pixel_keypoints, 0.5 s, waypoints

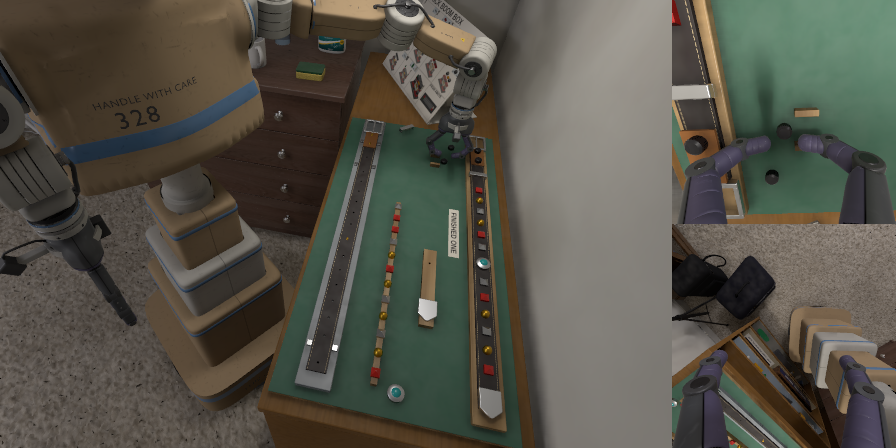R -358 95 612, -4 65 76, -65 -60 48, 126, tips 0 -74 146, 0 74 147. L 324 -198 1140, -5 65 76, -98 -18 10, 28, tips 0 23 130, 0 -21 131. Base. Camera 757, 4 -65 -76

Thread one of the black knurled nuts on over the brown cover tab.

R240519500i500500500 L617360516597406516616411515t500500500i500500499 B500500500
